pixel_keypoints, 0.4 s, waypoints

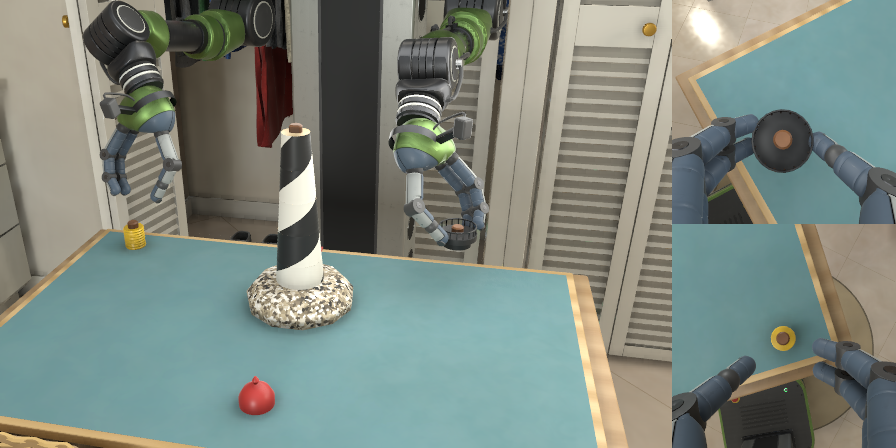R -297 -53 1041, -14 98 12, -91 -18 37, 49, tips 0 -34 145, 12 33 146, -12 33 146. L 159 4 918, 37 93 -4, -77 28 -58, 44, tips 0 30 145, 12 -30 147, -12 -31 147. Base. Camera 499, 0 -90 -43

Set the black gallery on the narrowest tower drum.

R312327500323452499284440501t500500500i500501500m500501500 L511231375530378379562365371t500488497i500511498m500511497 B500500500
